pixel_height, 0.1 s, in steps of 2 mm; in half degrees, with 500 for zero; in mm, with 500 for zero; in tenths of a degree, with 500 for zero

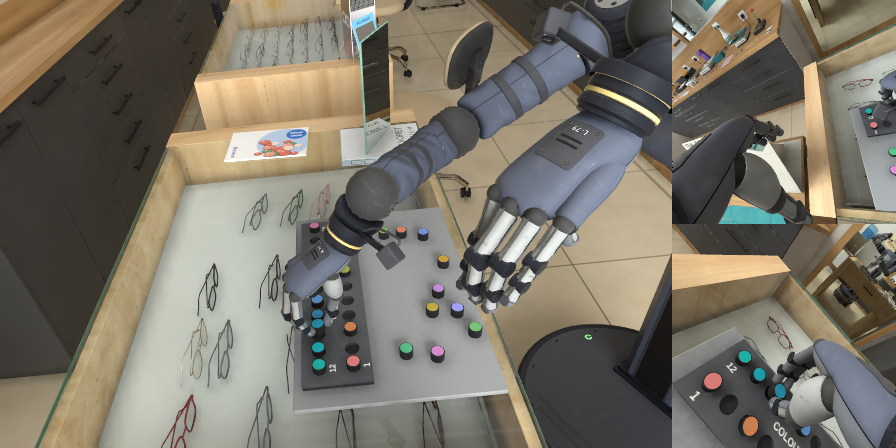R -81 586 524, -2 100 -1, -94 -2 -35, 15, tips 15 30 125, 24 61 125, 7 60 126, -10 41 62, -21 40 56. L 142 320 348, 0 100 0, 89 0 46, 96, tips 15 12 123, 21 -106 124, 4 -106 125, -13 -107 122, -28 -104 102. Base. Camera 1435, -5 61 79, 100 9 0

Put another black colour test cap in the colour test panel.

R316322423500500500486t500505499i500498499m500497499r500500500l500500501 L521257558 B500500500
